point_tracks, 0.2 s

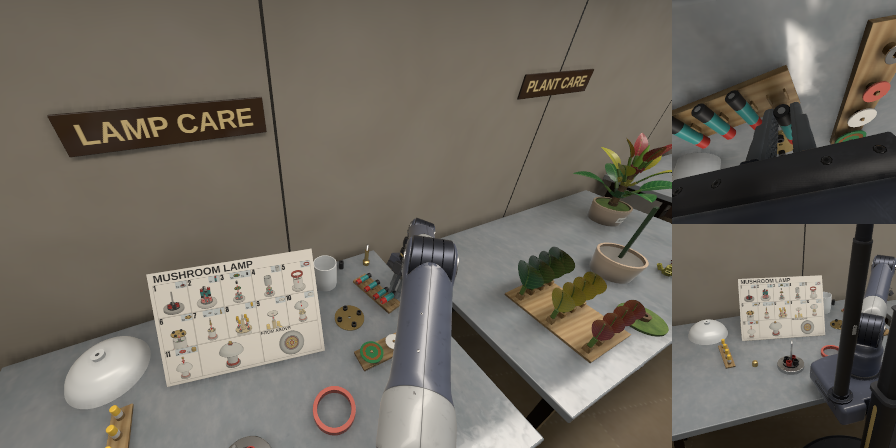R 193 225 944, -31 91 28, 58 41 -71, 17. Base. Head -25 34. Camera 776, 0 -83 -56
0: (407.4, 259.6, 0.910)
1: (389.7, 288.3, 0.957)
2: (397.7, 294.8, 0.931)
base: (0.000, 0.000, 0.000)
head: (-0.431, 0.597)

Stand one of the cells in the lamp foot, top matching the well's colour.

0: (400.3, 262.1, 0.888)
1: (386.4, 294.4, 0.924)
2: (390.4, 297.8, 0.908)
